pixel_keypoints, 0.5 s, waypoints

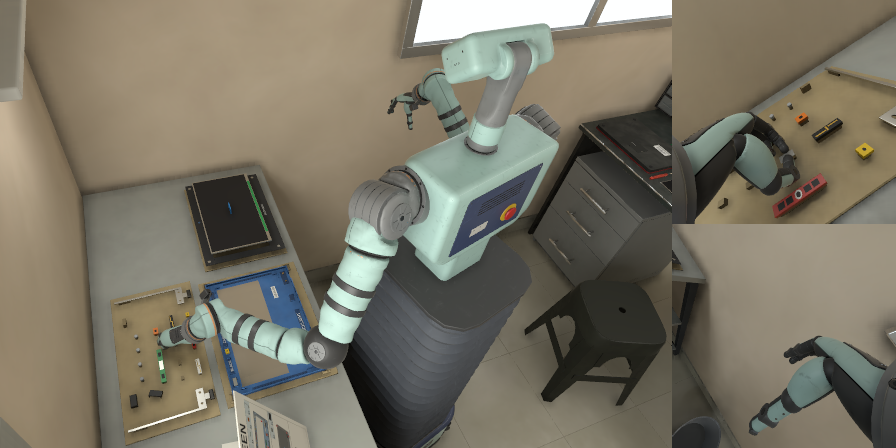R 208 -341 1626, -9 68 73, -59 -63 51, 81, tips 13 -10 103, 18 89 104, 3 90 105. L -408 300 1274, -19 43 88, 93 -21 30, 0, tips 15 -28 90, 16 -46 92, 5 -36 59. Base. Camera 2005, 9 -67 -73

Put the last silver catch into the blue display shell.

R570294500 L339641499348658500337662498t501496498i501504498m500500497 B500500500
